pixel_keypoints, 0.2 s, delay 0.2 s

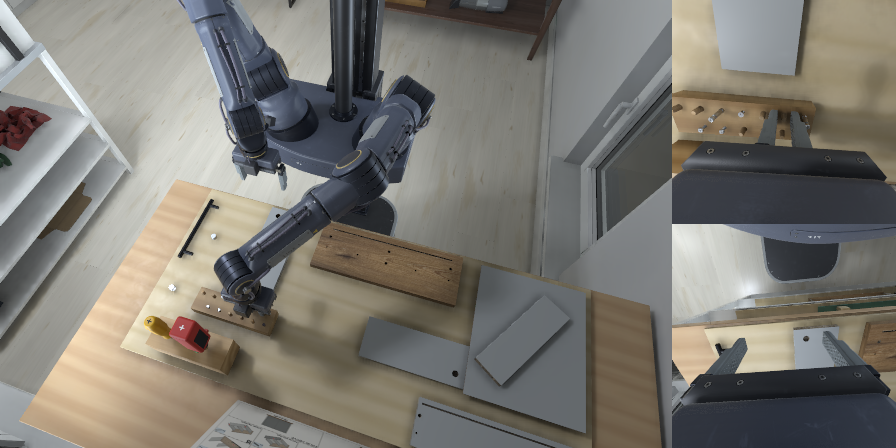R -200 -121 1082, 2 51 86, 95 25 -17, 110. L -194 209 964, 1 51 86, 95 26 -16, 18. Base. Camera 988, -2 -51 -86

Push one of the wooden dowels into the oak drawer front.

R419390500 L411599500425627501417624498 B500500500
